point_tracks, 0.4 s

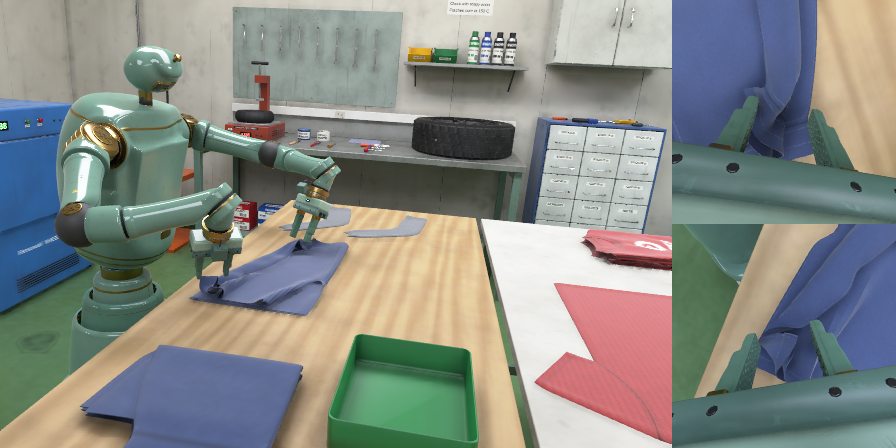R -294 114 1244, -23 76 61, 90 -7 42, 53. L -107 36 1564, -36 93 -4, -68 -24 69, 53. Base. Camera 525, 5 -96 -28
0: (215.9, 233.2, 1.170)
1: (196.0, 272.3, 1.228)
2: (226.7, 269.0, 1.259)
10: (313.9, 197.9, 1.569)
11: (291.7, 232.1, 1.589)
12: (307.2, 238.2, 1.539)
base: (0.000, 0.000, 0.000)

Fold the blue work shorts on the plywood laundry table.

0: (213.4, 216.9, 1.148)
1: (192.6, 257.0, 1.209)
2: (228.9, 254.6, 1.238)
10: (314.0, 183.5, 1.570)
11: (291.0, 218.1, 1.588)
12: (310.7, 224.2, 1.536)
